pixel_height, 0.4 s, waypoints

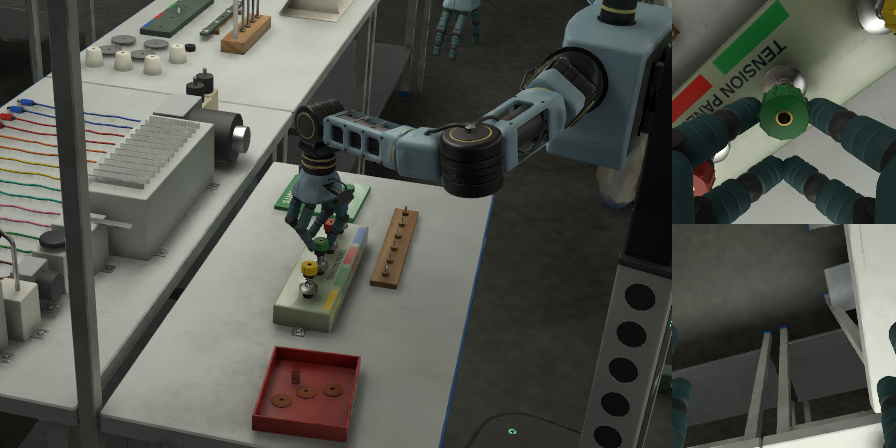R 303 696 2149, 0 100 0, -48 0 -88, 112, tips 19 -66 131, 19 66 131, -19 66 131, -19 -66 131. L 13 876 1580, 0 100 0, -81 0 -59, 22, tips 19 19 131, 19 -19 131, -19 -6 127, -19 6 127. Base. Camera 981, 3 47 88, 100 -6 0

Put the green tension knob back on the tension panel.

R456044285500500500500 L325237104500628501486t500487495i500521492m500507497r500494497 B500500500
